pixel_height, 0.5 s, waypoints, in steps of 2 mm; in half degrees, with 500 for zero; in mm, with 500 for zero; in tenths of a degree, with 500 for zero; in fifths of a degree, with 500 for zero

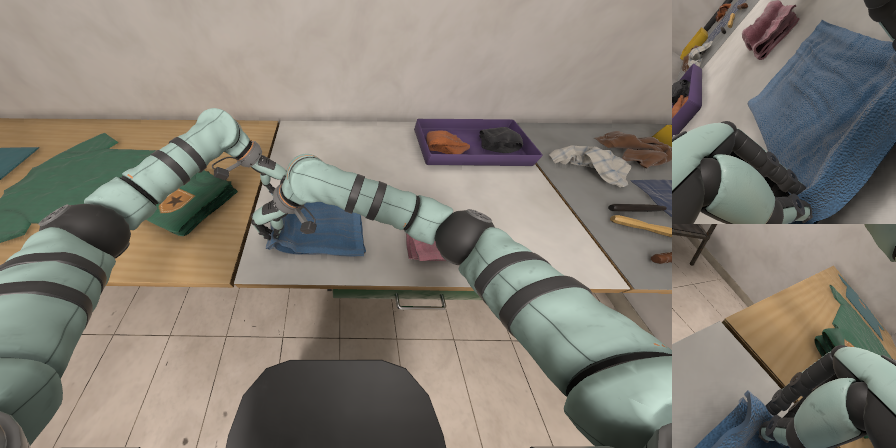R -154 456 294, -5 100 0, -100 -5 -3, 2, tips 12 32 105, 18 46 106, 0 46 105. L -158 456 432, -5 100 0, -100 -5 -3, 1, tips 13 -28 105, 18 -42 105, 4 -42 105. Base. Head 0 45. Camera 1327, 0 81 58, 100 0 0

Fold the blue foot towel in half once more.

R279230445499500507498t507541473i497470482m504487493 L285187446500501507499t506458474i497527483m501515491 E500500
